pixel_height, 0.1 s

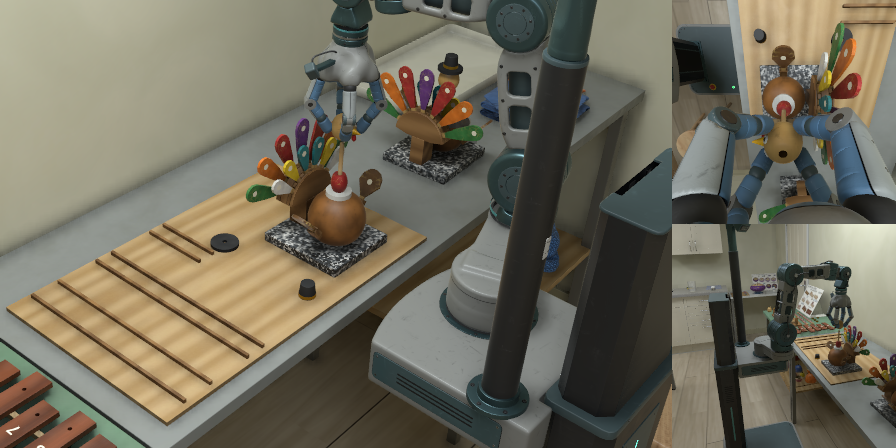R 62 842 1565, 0 100 0, -9 0 100, 38, tips 0 -29 157, 28 0 157, 0 28 157, -29 0 157. Base. Camera 1114, 3 56 83, 100 -6 0

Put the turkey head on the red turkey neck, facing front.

R341125268501500498485t500512496i483500493m500481492r518500493
